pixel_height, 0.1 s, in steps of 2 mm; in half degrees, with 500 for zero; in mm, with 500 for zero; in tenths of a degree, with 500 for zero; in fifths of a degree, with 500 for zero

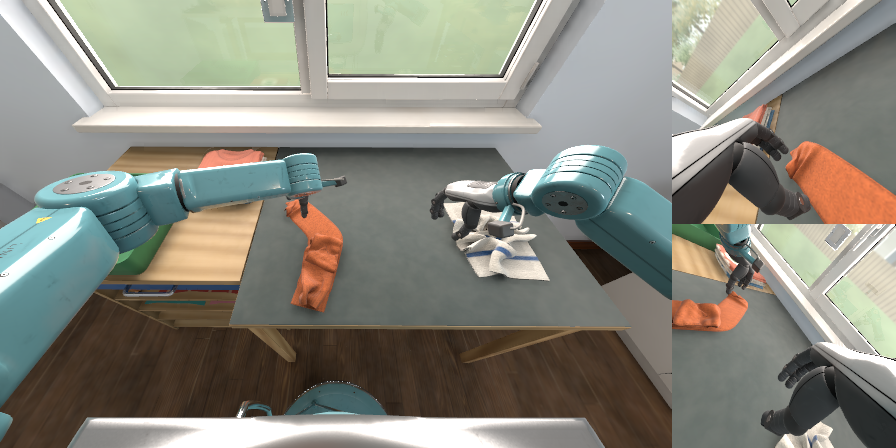R 239 378 300, 0 100 0, -37 0 93, 46, tips 15 16 125, 21 77 125, 4 78 125. L -106 456 433, -2 100 6, 50 6 -87, 62, tips 15 -8 125, 21 -85 126, 4 -85 126. Base. Head 0 52. Camera 1291, 0 78 62, 100 0 0

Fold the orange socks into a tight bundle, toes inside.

R446223457500500500501t500499500i500501500m500501500 L293198415498488499501t500500500i500500500m500499500 E501500
